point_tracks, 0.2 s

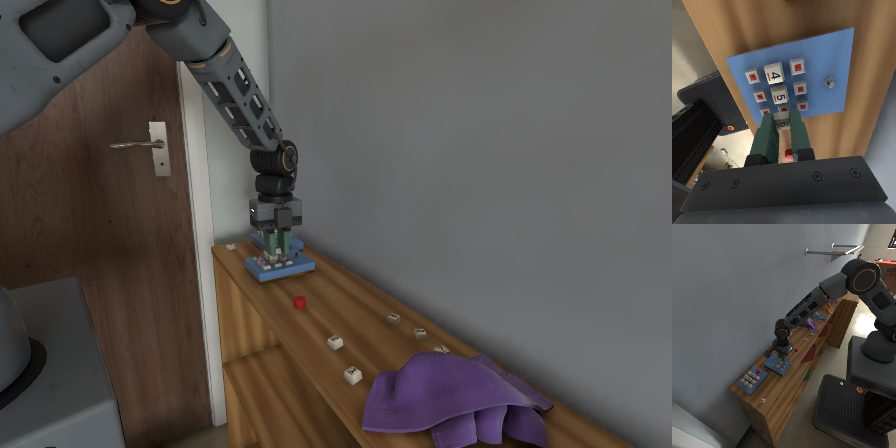R -125 49 715, -3 96 29, 85 -13 51, 17. Base. Camera 318, 2 -96 -28
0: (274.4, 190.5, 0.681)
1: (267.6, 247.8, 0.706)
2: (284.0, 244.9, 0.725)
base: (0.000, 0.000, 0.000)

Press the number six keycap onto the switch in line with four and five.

0: (275.7, 193.0, 0.680)
1: (272.6, 249.8, 0.708)
2: (281.5, 248.1, 0.719)
